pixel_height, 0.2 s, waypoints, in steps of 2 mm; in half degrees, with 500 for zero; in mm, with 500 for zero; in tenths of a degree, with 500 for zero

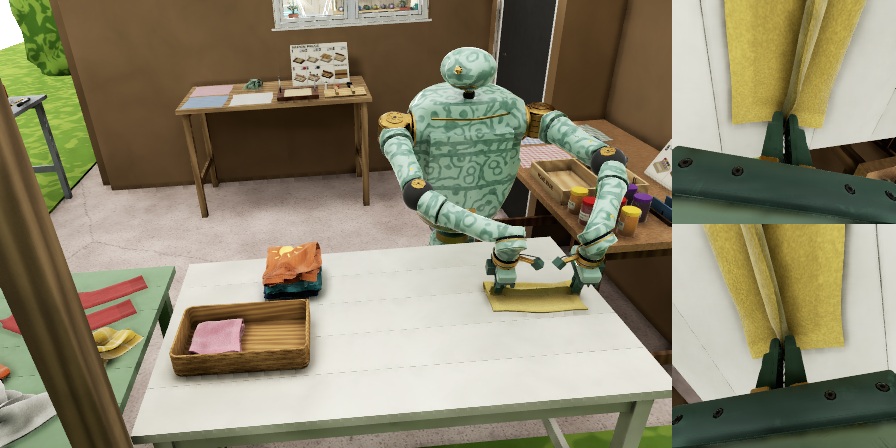R 422 896 1210, 3 95 30, -7 30 -95, 4. L 635 895 1194, 2 96 29, 6 -29 95, 4. Base. Camera 1736, -2 48 88, 100 5 0

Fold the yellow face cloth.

R497288418500500500496 L574289418501500500497 B500500500
